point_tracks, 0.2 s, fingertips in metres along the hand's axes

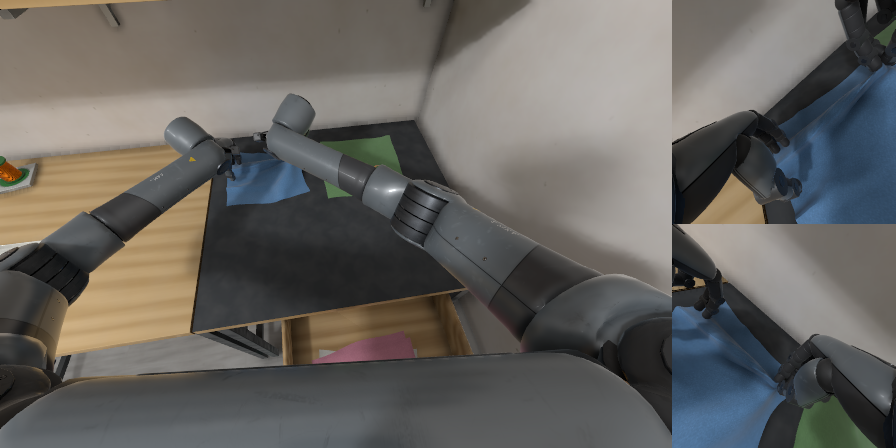R -128 -207 761, 0 55 84, -23 -81 54, 0, tips 15 46 121, 24 56 125, 6 60 122, -14 43 56. L -311 -169 771, 0 54 84, 6 84 -54, 50, tips 17 -14 123, 27 -80 125, 6 -80 124, -13 -40 67. Base. Head -3 57. Camera 1389, 0 -54 -84
0: (285.8, 118.3, 0.661)
1: (292.8, 156.3, 0.756)
2: (291.9, 151.9, 0.766)
3 thumb: (0.015, 0.046, 0.121)
4 index: (0.024, 0.056, 0.125)
5 middle: (0.006, 0.060, 0.122)
6 ring: (-0.014, 0.043, 0.056)
10: (217.3, 134.5, 0.670)
11: (230.8, 175.9, 0.752)
12: (234.4, 159.4, 0.790)
13 thumb: (0.017, -0.014, 0.123)
14 index: (0.027, -0.080, 0.125)
15 middle: (0.006, -0.080, 0.124)
16 ring: (-0.013, -0.040, 0.067)
base: (0.000, 0.000, 0.000)
head: (-0.051, 1.000)

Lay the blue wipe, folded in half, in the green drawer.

0: (285.8, 118.4, 0.661)
1: (292.8, 156.4, 0.756)
2: (291.9, 152.0, 0.766)
3 thumb: (0.020, 0.069, 0.109)
4 index: (0.023, 0.038, 0.117)
5 middle: (0.006, 0.054, 0.120)
6 ring: (-0.013, 0.043, 0.056)
10: (218.2, 136.6, 0.674)
11: (231.6, 177.6, 0.756)
12: (235.1, 161.1, 0.794)
14 index: (0.026, -0.080, 0.125)
16 ring: (-0.013, -0.041, 0.067)
